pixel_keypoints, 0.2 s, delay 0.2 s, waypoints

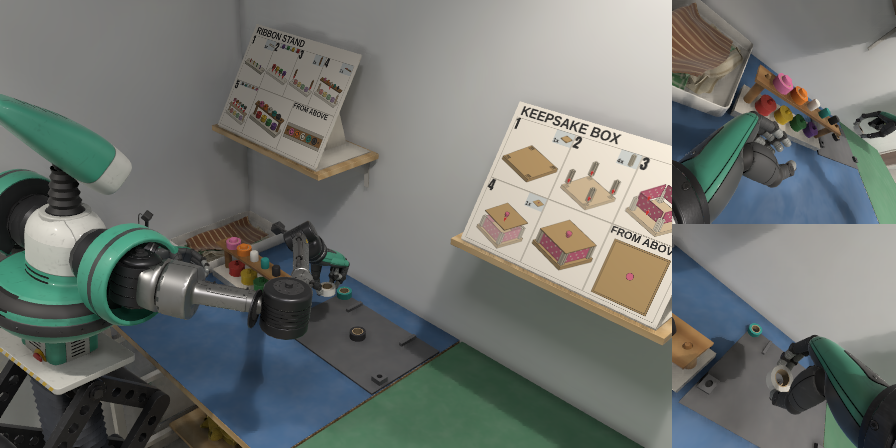R -23 158 1872, -2 87 49, 69 -34 63, 35, tips 15 21 124, 24 71 125, 7 71 125, -10 43 56, -22 42 50. L -373 130 2032, 71 53 -47, -61 11 -79, 22, tips 15 -28 124, 21 -66 126, 4 -66 125, -13 -66 122, -27 -68 109. Base. Camera 1165, 1 -88 -47

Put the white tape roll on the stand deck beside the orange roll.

R452497533447561535459552529t501518496i499491498m500491497r500500500l500500500 L338533500357572498371567501i500500499m500499500l500500500 B500500500
